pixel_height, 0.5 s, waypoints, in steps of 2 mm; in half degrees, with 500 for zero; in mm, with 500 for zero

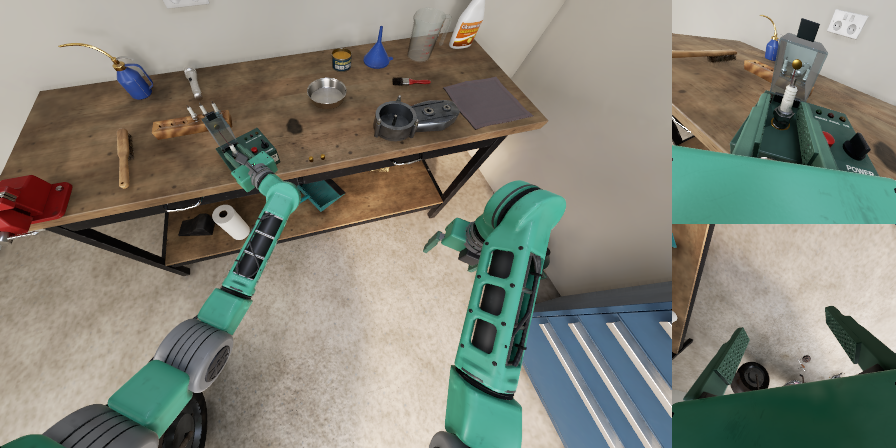R 287 548 162, 0 100 0, 90 0 -44, 104. L -308 517 480, -71 4 70, 70 0 71, 35. Camera 1497, 0 91 42, 100 0 0

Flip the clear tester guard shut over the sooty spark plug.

L220130523468503468500
